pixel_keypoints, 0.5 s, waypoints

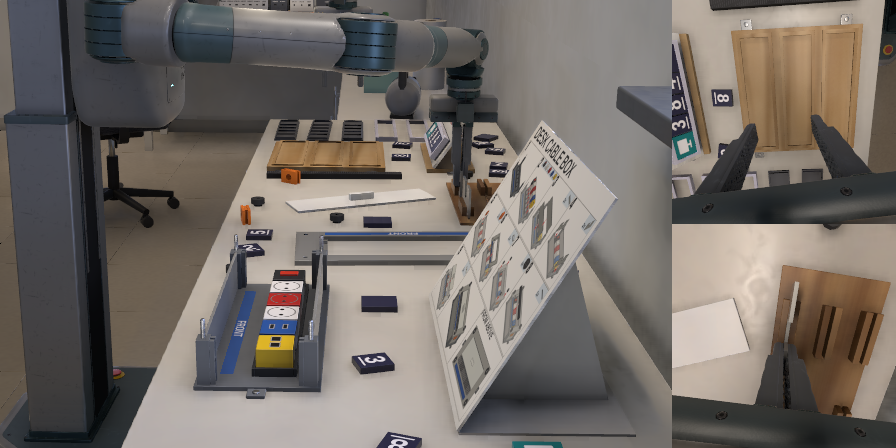R 246 -89 2066, -1 96 29, 100 1 -1, 3. L 15 -325 2376, -1 96 28, -100 2 -7, 70. Base. Camera 533, 0 -96 -28

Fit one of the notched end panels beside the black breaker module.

R620302481612393482621393481 L506207500486286500525286500 B500500500
